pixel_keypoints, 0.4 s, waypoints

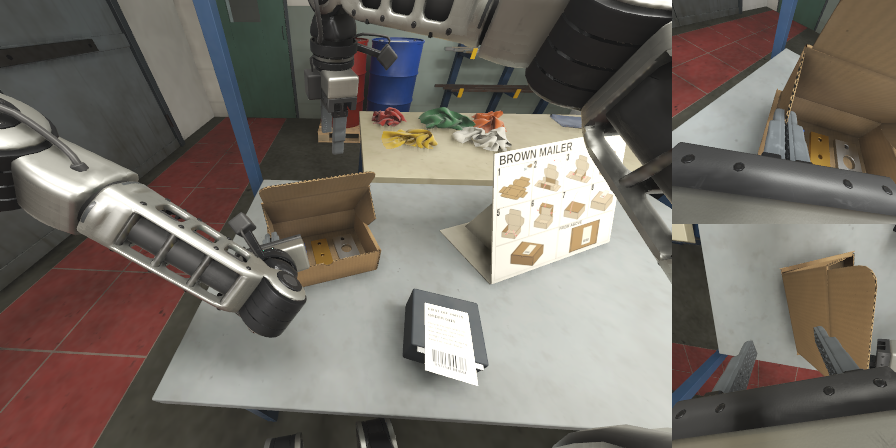R -8 -174 444, -3 62 78, 29 75 -59, 70. L -131 31 460, -27 -30 91, 94 -27 19, 2. Base. Head -8 44. Camera 478, 0 -72 -69

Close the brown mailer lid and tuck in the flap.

R485311434481392451493435442 L435563499440519497432522501 B500500500 E500500
